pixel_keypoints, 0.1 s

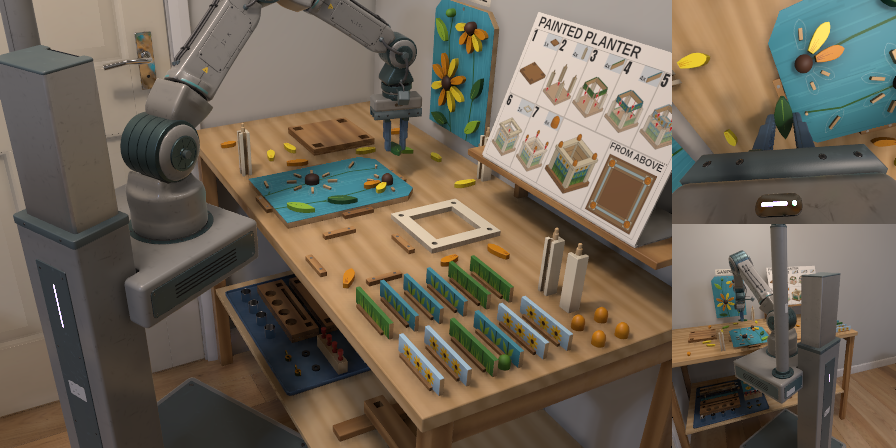R 139 -186 1722, 2 88 48, -98 11 -16, 25. Base. Camera 739, -1 -88 -48

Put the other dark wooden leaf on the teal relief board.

R536310493539384492530385494 B500500500
